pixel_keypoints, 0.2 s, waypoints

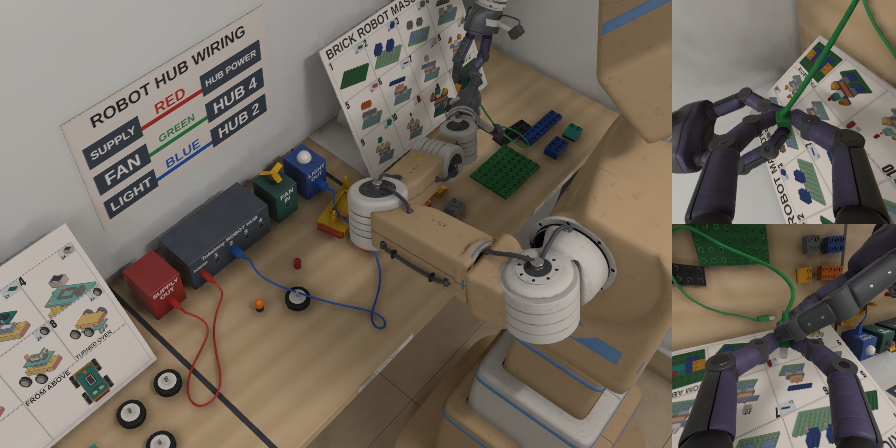R 261 -300 1457, -23 82 52, -71 22 -67, 6, tips 0 -12 146, 0 11 146. L 266 -282 1453, 21 -58 79, -37 70 62, 8, tips 0 13 145, 0 -12 146. Base. Camera 1152, -1 -62 -78

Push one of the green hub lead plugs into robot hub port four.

R646194500629278499624280502t500498500i500501500 L625332500627298498632286502t500477487i500534479 B500500500
